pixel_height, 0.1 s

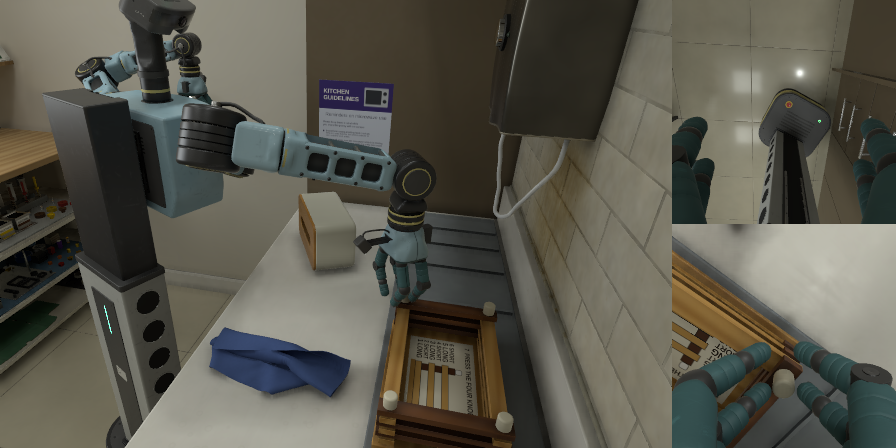R 122 459 657, 0 100 0, -42 0 91, 16, tips 18 -17 131, 19 15 131, -19 18 131, -19 -19 131. L -434 341 1399, 0 100 0, 98 0 -17, 112, tips 19 66 131, 19 -66 131, -19 -66 131, -19 66 131. Base. Camera 563, 1 45 90, 100 -2 0

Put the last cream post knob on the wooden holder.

R397290104500500500510t500496499i500506500m500503500r500498500
